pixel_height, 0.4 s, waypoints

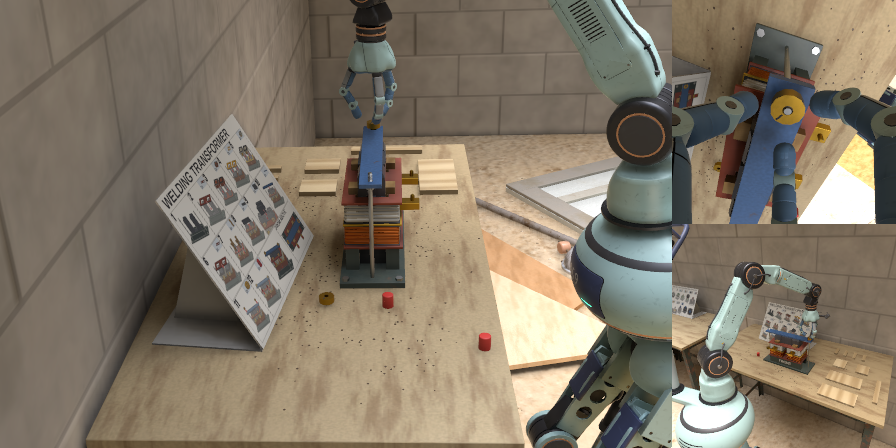R 50 563 1703, -1 100 0, 96 1 -28, 43, tips 0 -29 147, 26 14 146, -25 15 146. Base. Camera 802, -2 43 90, 100 4 0

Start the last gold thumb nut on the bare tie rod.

R357092301500447500501t500500500i500500500m500500500
